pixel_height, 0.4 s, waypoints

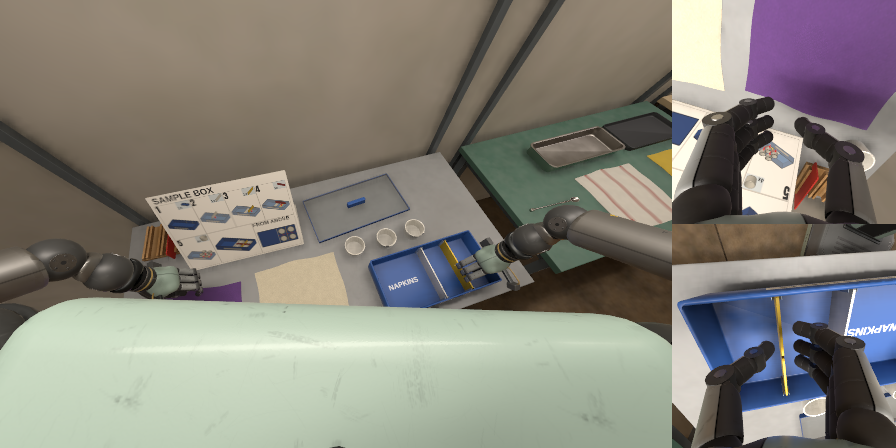R 444 733 220, -14 99 -4, -94 -14 -30, 21, tips 0 -20 144, 23 19 146, 0 19 146, -23 19 147. L -438 684 149, 11 99 7, -90 13 -43, 24, tips 0 21 144, 23 -20 146, 0 -20 146, -23 -20 146. Base. Camera 823, 0 88 47, 100 0 0

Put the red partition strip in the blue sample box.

R476290137500500500501t500500500i500499500m500500500r500500500 L160269132500500500501t500499500i500500500m500500500r500500500 B500500500
